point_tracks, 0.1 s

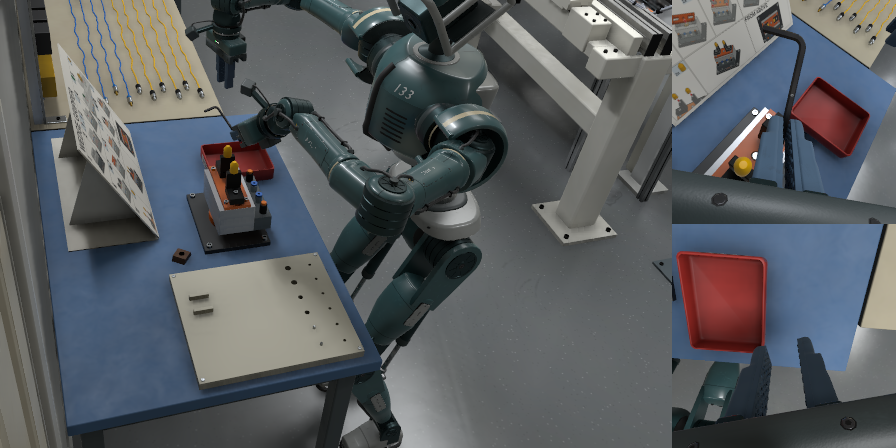R -272 -352 1860, -12 77 63, -61 -56 56, 25. L -207 -192 1611, -61 8 79, 68 -45 58, 4. Base. Camera 1155, 13 -75 -65
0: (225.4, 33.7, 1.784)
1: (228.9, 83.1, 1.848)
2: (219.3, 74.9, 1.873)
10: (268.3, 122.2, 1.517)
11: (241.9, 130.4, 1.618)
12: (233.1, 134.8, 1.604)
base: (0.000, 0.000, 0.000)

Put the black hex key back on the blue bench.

0: (225.4, 38.5, 1.794)
1: (228.2, 87.1, 1.859)
2: (218.7, 78.5, 1.883)
10: (242.6, 134.2, 1.492)
11: (218.6, 151.0, 1.592)
12: (211.7, 155.3, 1.580)
